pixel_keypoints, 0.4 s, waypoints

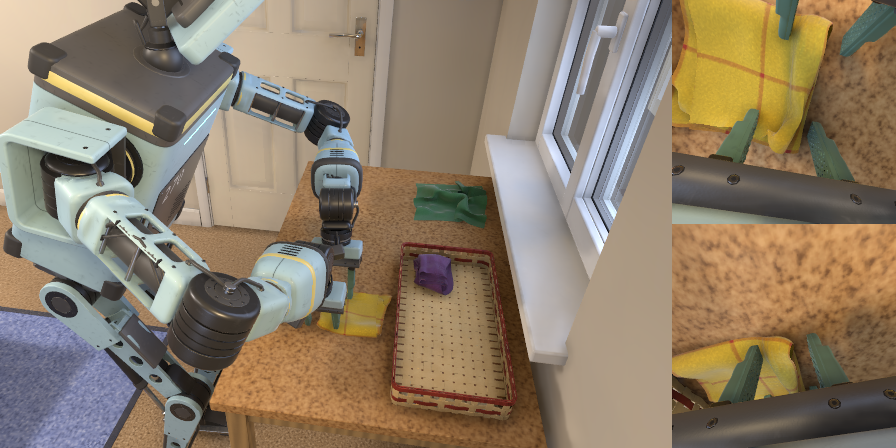R -29 205 1100, 8 66 75, -98 -9 18, 50. L 0 153 1176, -1 94 34, -98 -7 18, 55. Base. Camera 1561, 2 -82 -57

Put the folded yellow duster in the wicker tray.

R485597501500646503480642499 L504529500494600498514603502 B500500500
